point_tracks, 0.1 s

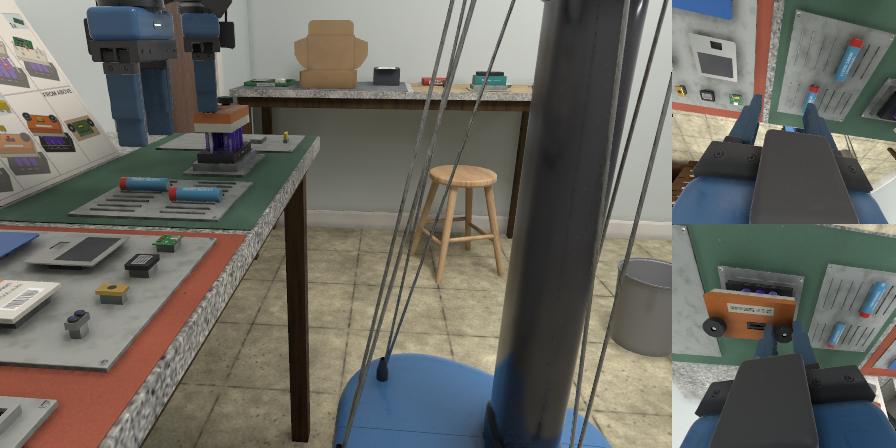R -196 -186 767, -1 94 35, 21 34 -92, 25. L -209 -105 557, 0 94 35, 9 -34 93, 58. Base. Camera 1001, 0 -94 -35
0: (200.0, 15.9, 0.725)
1: (207.0, 99.3, 0.787)
2: (206.2, 102.8, 0.746)
10: (131.2, 11.0, 0.515)
11: (161.0, 122.9, 0.594)
12: (129.5, 134.9, 0.521)
base: (0.000, 0.000, 0.000)

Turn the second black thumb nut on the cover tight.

0: (199.9, 16.1, 0.725)
1: (205.7, 99.9, 0.782)
2: (207.5, 102.6, 0.751)
